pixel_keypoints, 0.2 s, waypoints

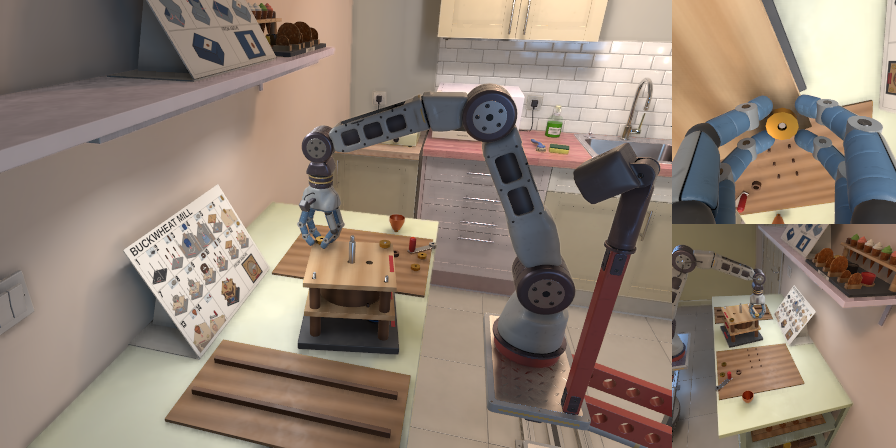R -39 38 1199, -1 90 43, -89 -20 40, 19, tips 18 -17 147, 18 18 147, -18 18 147, -18 -17 146. Base. Camera 746, 1 -90 -43

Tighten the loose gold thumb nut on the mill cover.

R484457500492520508477521492t500500500i500500500m500501500r500499500 B500500500
